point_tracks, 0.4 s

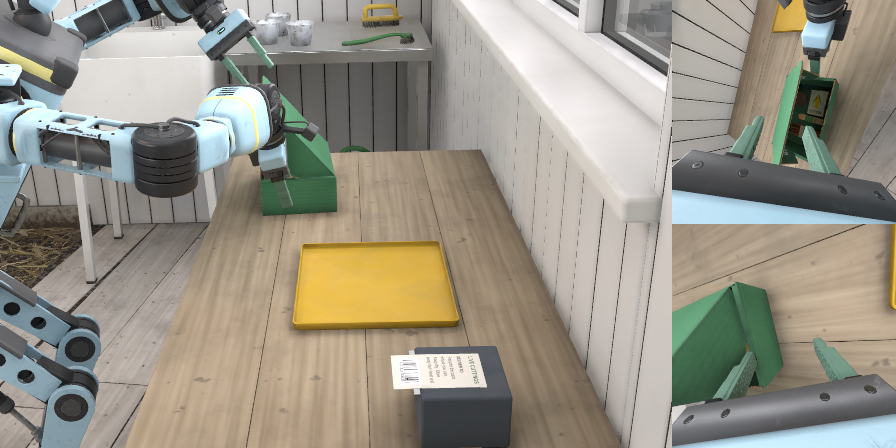R -101 -74 1667, 20 70 68, 8 68 -73, 80. L -166 -316 1742, 62 78 11, -78 59 19, 55. Base. Camera 669, -3 -92 -40
0: (268.8, 139.2, 1.585)
1: (283.4, 169.7, 1.703)
2: (285.4, 202.2, 1.631)
10: (218.7, 24.9, 1.729)
11: (241.5, 82.5, 1.749)
12: (268.9, 60.0, 1.735)
base: (0.000, 0.000, 0.000)

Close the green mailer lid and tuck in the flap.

0: (269.7, 147.7, 1.593)
1: (283.9, 177.5, 1.711)
2: (286.2, 210.1, 1.638)
10: (223.4, 43.6, 1.744)
11: (253.5, 95.1, 1.761)
12: (270.7, 79.3, 1.751)
